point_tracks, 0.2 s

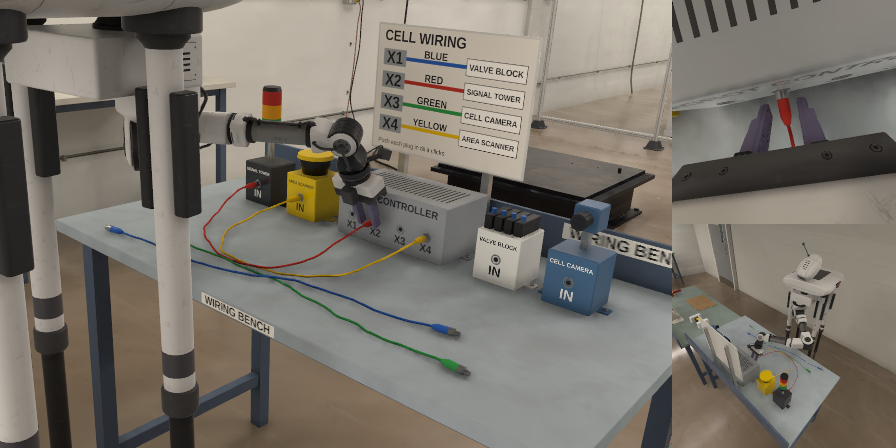R 74 -10 1629, 24 76 61, 75 25 -61, 32. Base. Camera 584, 5 -94 -33
0: (355.6, 176.2, 1.556)
1: (358.8, 215.9, 1.645)
2: (376.6, 221.5, 1.613)
base: (0.000, 0.000, 0.000)

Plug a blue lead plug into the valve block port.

0: (353.8, 170.3, 1.544)
1: (357.3, 210.6, 1.632)
2: (375.0, 216.2, 1.600)
